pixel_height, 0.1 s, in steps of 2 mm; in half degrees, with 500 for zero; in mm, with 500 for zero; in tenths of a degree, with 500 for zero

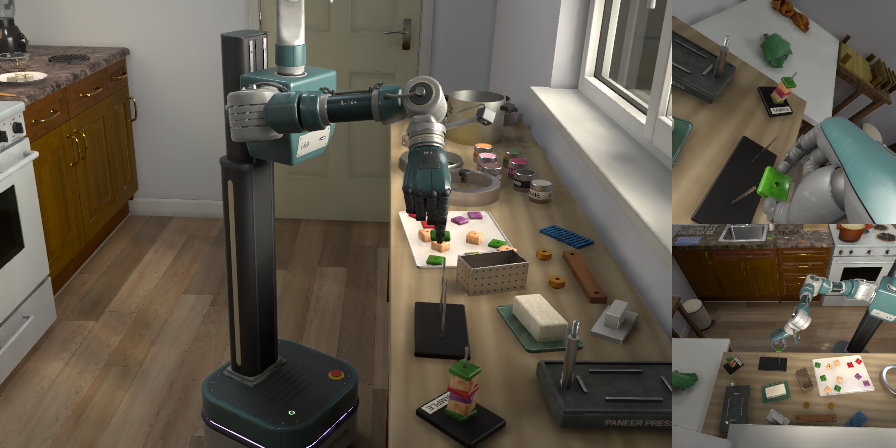R 179 471 1110, 10 99 -2, -10 0 -99, 15, tips 15 25 124, 15 66 125, 6 45 62, -10 42 56, -22 42 51. Base. Camera 1500, 0 38 92, 100 -1 0

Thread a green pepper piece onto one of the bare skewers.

R443238508500500500485t501511498i501489498m500500500r500499500l501500500 B500500500
